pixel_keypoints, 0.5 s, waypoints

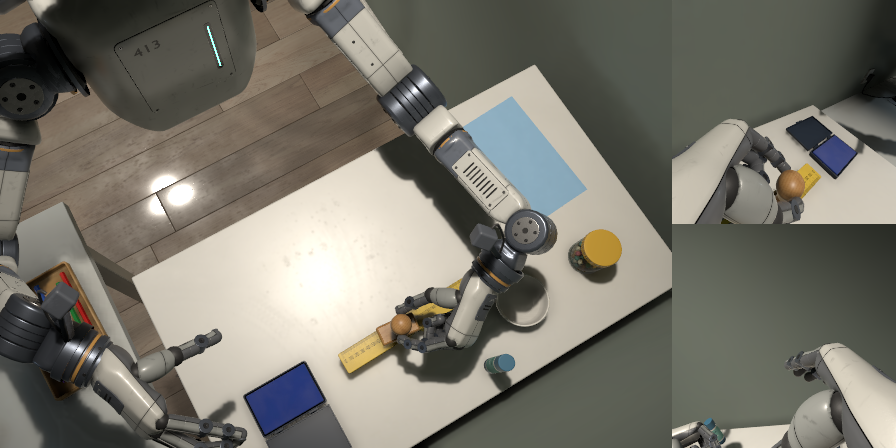R -129 184 709, 86 -4 50, 30 85 -44, 96, tips 15 -12 123, 21 106 124, 4 106 125, -13 107 122, -28 104 102. L 100 147 902, -80 19 56, -5 -96 26, 15, tips 15 -25 124, 16 -66 125, 7 -44 67, -10 -40 59, -21 -39 54. Camera 1805, 1 -27 -96

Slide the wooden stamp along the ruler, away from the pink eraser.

R278769500 L645636500566622503570679497t500514500i500484500m500500503r500500503l500500503
